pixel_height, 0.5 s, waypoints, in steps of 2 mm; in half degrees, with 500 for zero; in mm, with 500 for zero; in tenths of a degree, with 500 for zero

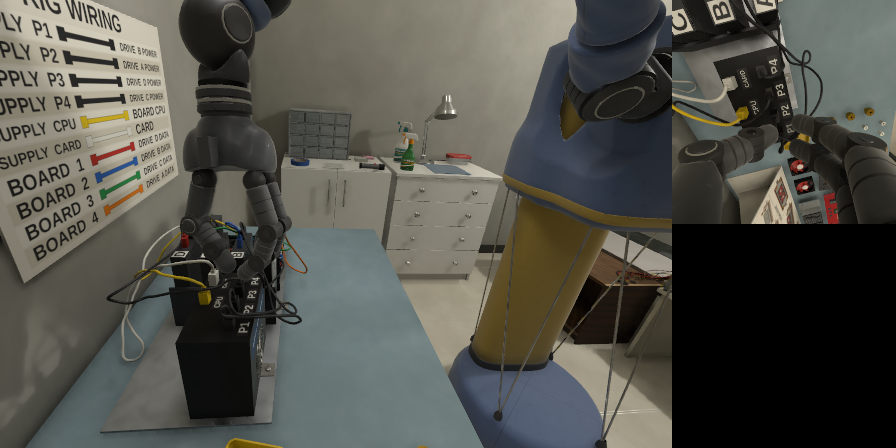R -111 211 336, 7 98 -17, 98 -11 -19, 13, tips 0 -18 175, 15 17 177, -15 17 177. Base. Camera 1231, 3 41 91, 100 -7 0

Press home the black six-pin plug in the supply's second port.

R228277498481509496497t500499502i500500501m500500501 B500500501
